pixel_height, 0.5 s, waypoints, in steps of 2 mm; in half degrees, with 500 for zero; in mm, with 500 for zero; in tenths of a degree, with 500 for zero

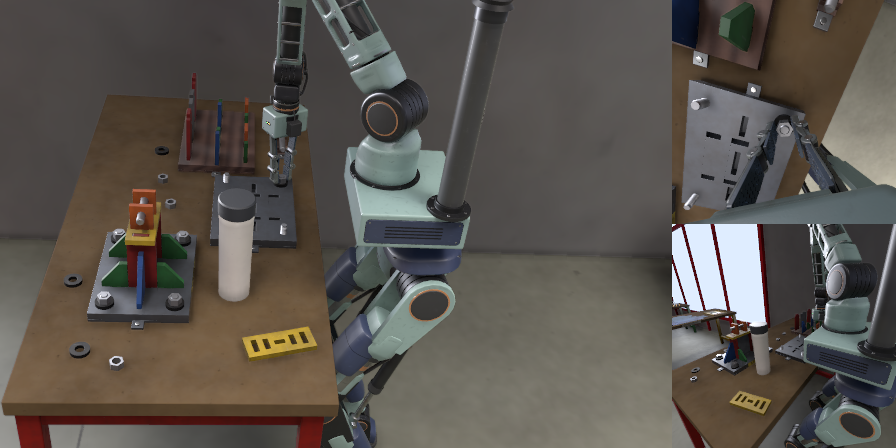R -35 1039 1727, 0 100 0, 80 0 60, 26. Base. Camera 1839, 6 56 82, 99 -10 0

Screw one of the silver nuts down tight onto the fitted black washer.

R280173399499592500486 B500500500
